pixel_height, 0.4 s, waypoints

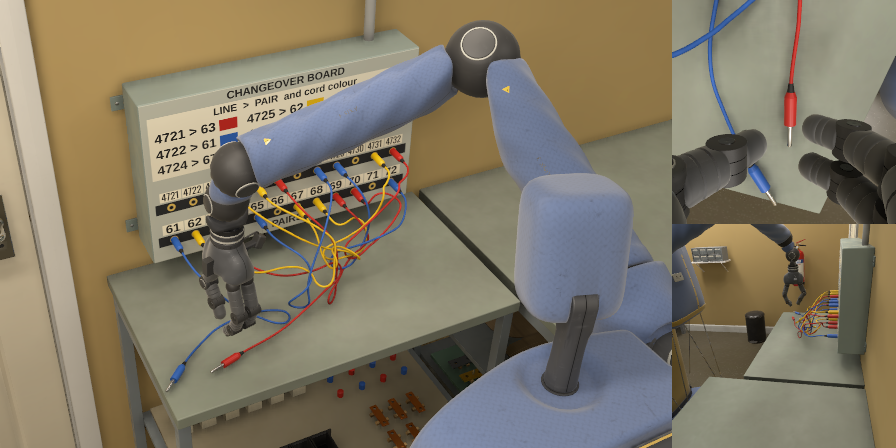R -164 1198 1307, -3 100 -2, 67 0 -75, 24, tips 0 -24 177, 15 22 178, -15 22 178. Base. Camera 1312, 2 60 80, 100 -3 0

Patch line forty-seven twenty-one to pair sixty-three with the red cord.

R229338060500501500487t500506498i500496499m500497499 B500500500
